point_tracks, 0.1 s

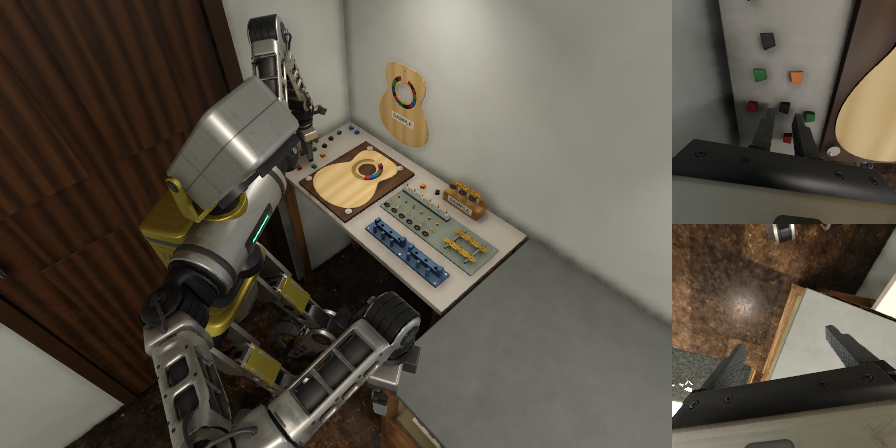R 94 267 723, 8 65 76, 31 -74 60, 110. L -98 -249 1436, 8 65 76, 49 64 -59, 25. Base. Camera 950, -8 -65 -76
0: (389.6, 345.5, 0.632)
1: (378.7, 411.0, 0.684)
2: (396.2, 340.3, 0.762)
10: (302.2, 123.9, 1.345)
11: (309.9, 155.7, 1.423)
12: (304.1, 148.8, 1.450)
base: (0.000, 0.000, 0.000)

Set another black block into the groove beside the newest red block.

0: (389.5, 345.4, 0.632)
1: (378.7, 411.0, 0.684)
2: (396.1, 340.3, 0.762)
10: (302.5, 123.8, 1.346)
11: (310.0, 155.7, 1.424)
12: (304.2, 148.8, 1.451)
